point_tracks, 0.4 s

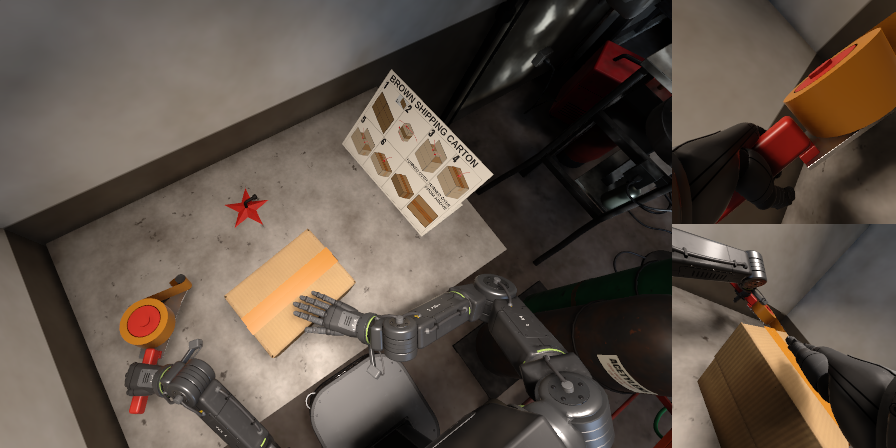R -22 233 834, -34 23 91, -87 -44 -21, 25, tips 46 87 63, 22 121 81, 4 129 86, -15 122 82, -34 103 71. L -448 350 829, -41 38 83, 91 24 34, 0, tips 3 -21 104, 14 -32 74, 5 -27 70, -7 -21 67, -17 -26 68. Base. Camera 1821, 8 -34 -94
0: (344.1, 323.4, 0.725)
1: (334.1, 325.5, 0.839)
2: (317.3, 318.2, 0.829)
3: (0.046, 0.087, 0.063)
4: (0.022, 0.121, 0.081)
5: (0.004, 0.129, 0.086)
6: (-0.015, 0.122, 0.082)
7: (-0.034, 0.103, 0.071)
10: (141.6, 370.6, 0.729)
11: (148.8, 372.5, 0.833)
12: (139.4, 371.7, 0.826)
13: (0.003, -0.021, 0.104)
14: (0.014, -0.032, 0.074)
15: (0.005, -0.027, 0.070)
16: (-0.007, -0.021, 0.067)
17: (-0.017, -0.026, 0.068)
base: (0.000, 0.000, 0.000)

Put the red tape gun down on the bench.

0: (344.2, 323.6, 0.725)
1: (334.0, 325.6, 0.839)
2: (317.4, 318.4, 0.829)
3: (0.046, 0.088, 0.063)
4: (0.022, 0.122, 0.080)
7: (-0.033, 0.103, 0.072)
10: (143.2, 369.1, 0.780)
11: (158.1, 370.8, 0.888)
12: (149.4, 370.8, 0.884)
13: (0.004, -0.023, 0.104)
14: (0.013, -0.032, 0.072)
15: (0.005, -0.027, 0.066)
16: (-0.007, -0.020, 0.064)
17: (-0.014, -0.023, 0.062)
